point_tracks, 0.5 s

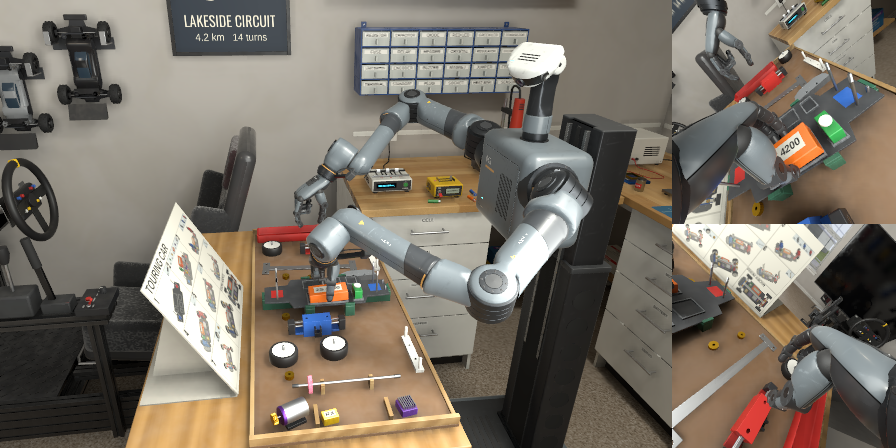R -78 -11 1483, -1 91 41, -95 12 -29, 29, tips 17 15 123, 26 77 124, 6 44 75, -13 41 67. L -20 164 1258, -1 90 43, 14 43 -89, 41, tips 17 -17 123, 26 -74 124, 6 -75 125, -14 -43 56. Base. Camera 737, 1 -91 -41
0: (308.0, 181.2, 1.434)
1: (316.6, 218.4, 1.490)
2: (300.6, 220.4, 1.476)
3: (0.017, 0.015, 0.123)
4: (0.026, 0.077, 0.124)
5: (0.006, 0.044, 0.075)
6: (-0.013, 0.041, 0.067)
10: (327.3, 246.0, 1.206)
11: (328.6, 294.7, 1.231)
12: (325.5, 281.5, 1.285)
13: (0.017, -0.017, 0.123)
14: (0.026, -0.074, 0.124)
15: (0.006, -0.075, 0.125)
16: (-0.014, -0.043, 0.056)
base: (0.000, 0.000, 0.000)

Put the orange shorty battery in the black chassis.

0: (307.7, 181.3, 1.435)
1: (316.4, 218.5, 1.491)
2: (300.3, 220.6, 1.477)
3: (0.017, 0.014, 0.123)
5: (0.006, 0.043, 0.075)
10: (326.9, 247.5, 1.202)
11: (327.2, 294.8, 1.232)
12: (325.6, 284.7, 1.274)
13: (0.020, -0.049, 0.114)
14: (0.025, -0.059, 0.120)
15: (0.006, -0.060, 0.120)
16: (-0.013, -0.043, 0.056)
base: (0.000, 0.000, -0.001)
